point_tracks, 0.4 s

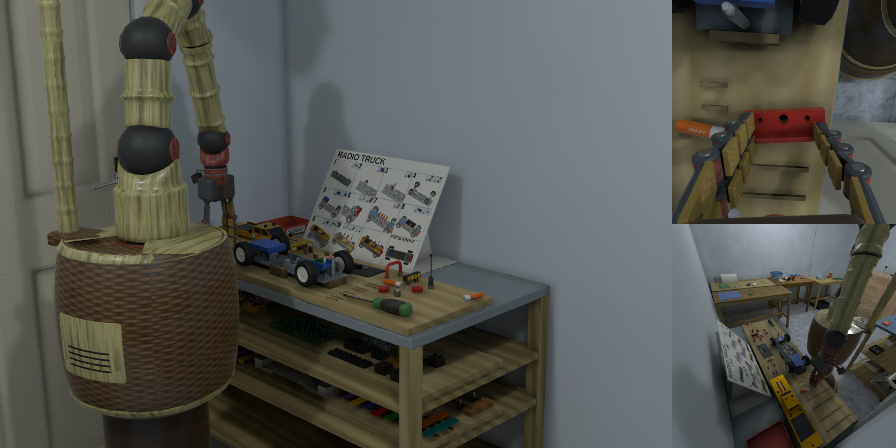R -313 48 2438, 2 97 24, -65 20 -73, 59. Camera 697, -1 -97 -25
0: (215.9, 197.1, 2.409)
1: (229.0, 237.8, 2.467)
2: (207.2, 243.9, 2.409)

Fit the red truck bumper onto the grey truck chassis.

0: (223.3, 173.0, 2.371)
1: (232.5, 215.1, 2.430)
2: (217.8, 220.6, 2.370)
